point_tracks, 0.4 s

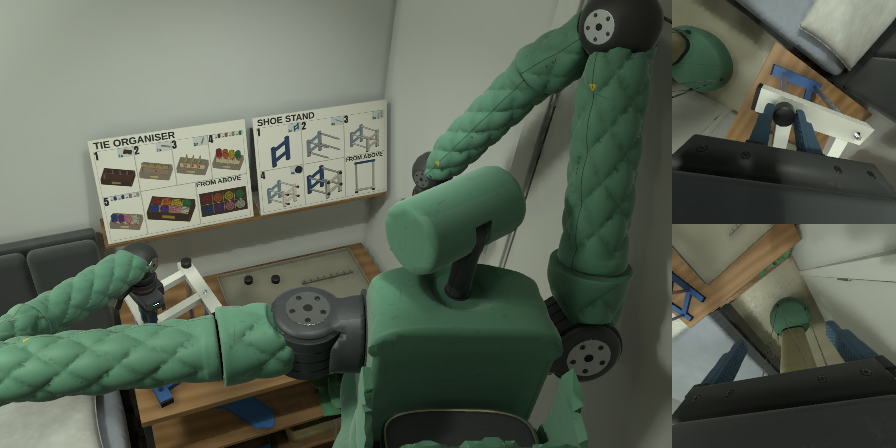R 192 49 1527, -7 77 64, 100 3 7, 110. L -471 243 1655, -6 77 64, -67 -51 54, 29. Base. Camera 1579, 7 -77 -64
0: (425.5, 203.5, 1.450)
1: (389.9, 243.5, 1.522)
2: (445.1, 244.9, 1.531)
10: (142.4, 285.9, 1.578)
11: (143.3, 313.8, 1.668)
12: (153.3, 325.2, 1.641)
base: (0.000, 0.000, 0.000)

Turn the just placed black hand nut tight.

0: (425.5, 203.5, 1.450)
1: (390.0, 243.5, 1.522)
2: (445.2, 244.9, 1.531)
10: (142.3, 285.9, 1.578)
11: (147.4, 316.7, 1.661)
12: (149.2, 322.3, 1.647)
